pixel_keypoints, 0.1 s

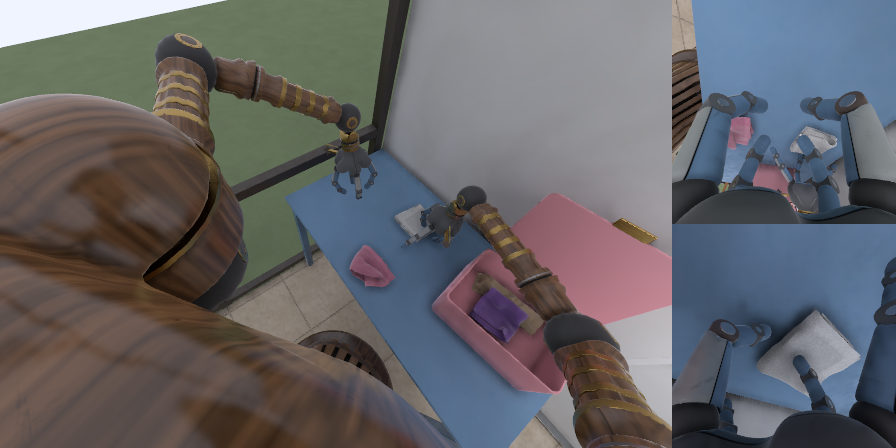R 392 28 1004, -10 38 92, -51 -81 28, 53, tips 0 -39 180, 146 0 158, 0 33 179, -146 0 157. L 76 -143 945, 14 64 76, -17 -74 66, 70, tips 0 45 179, 44 0 179, 0 -44 179, -44 0 179. Base. Head 35 58. Camera 1687, 0 -53 -85

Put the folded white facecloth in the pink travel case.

R608491495598520494587495497t500501500i500500500m499500500r500500500 L515407500516433504521458496t500500500i500500500m500500500r500500500 B500500500 E499500
